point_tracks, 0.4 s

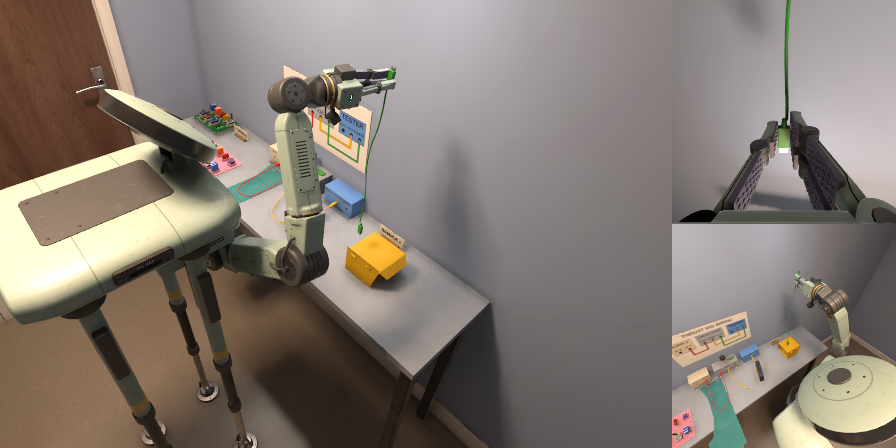R 112 -324 970, 85 -27 46, -51 -66 55, 15. Base. Camera 1044, 5 -74 -67
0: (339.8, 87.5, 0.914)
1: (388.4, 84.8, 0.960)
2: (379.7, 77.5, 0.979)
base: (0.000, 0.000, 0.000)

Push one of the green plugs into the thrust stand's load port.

0: (325.7, 71.5, 0.968)
1: (365.8, 66.2, 1.032)
2: (360.2, 62.5, 1.041)
